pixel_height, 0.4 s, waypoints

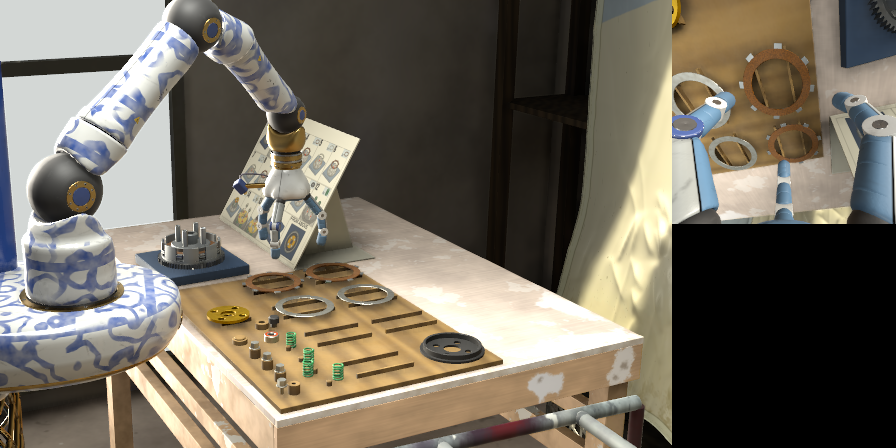R -91 611 1932, 0 100 0, 27 0 96, 119, tips 0 -68 147, 58 34 147, -58 34 147. Base. Camera 708, 0 29 96, 100 -1 0

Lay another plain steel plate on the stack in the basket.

R358266070500500499501t500501500i500500500m500500500 B500500500
